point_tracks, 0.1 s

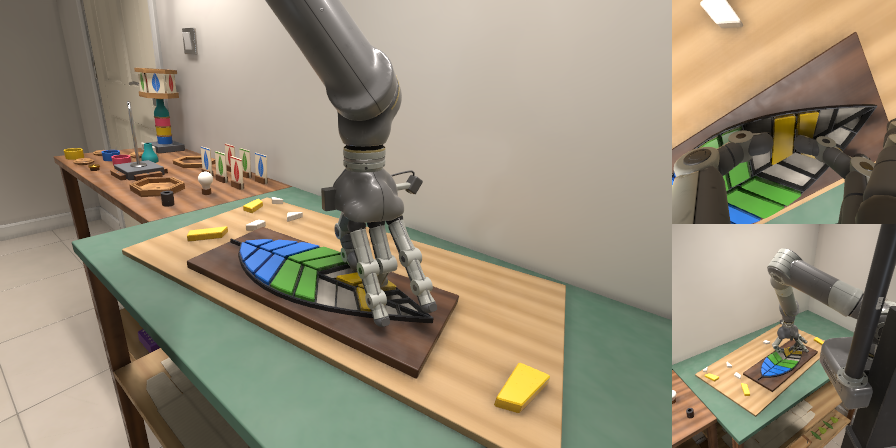R 44 81 568, 2 93 37, 40 33 -85, 24, tips 0 -25 158, 30 127 155, 0 22 160, -30 109 169. Base. Camera 339, 6 -92 -39
0: (362.9, 202.8, 0.523)
1: (356.2, 267.2, 0.587)
2: (369.0, 279.8, 0.549)
3: (0.000, -0.025, 0.158)
4: (0.030, 0.127, 0.155)
5: (0.000, 0.022, 0.160)
6: (-0.030, 0.109, 0.169)
base: (0.000, 0.000, 0.000)

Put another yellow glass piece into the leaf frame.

0: (363.1, 201.3, 0.522)
1: (356.2, 265.8, 0.587)
2: (369.2, 278.5, 0.548)
3: (0.000, -0.025, 0.159)
5: (0.000, 0.022, 0.161)
6: (-0.030, 0.113, 0.168)
